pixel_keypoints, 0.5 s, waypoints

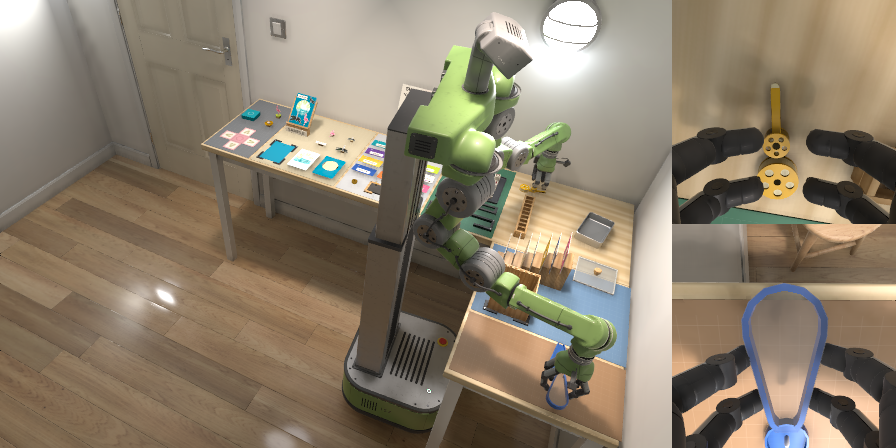R 625 452 1372, -3 74 67, -91 -30 29, 43, tips 18 -28 146, 18 31 146, -18 23 146, -18 -21 146. L 853 -168 2081, -4 74 67, -26 64 -72, 26, tips 18 21 131, 18 -21 131, -18 -21 131, -18 21 131. Base. Camera 1301, 3 -74 -68

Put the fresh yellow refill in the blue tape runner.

R737704500730745501713735498t500531486i500455478m500456475r500541478 L708403501699444500698433504i500500500m500500500r500500500 B500500500
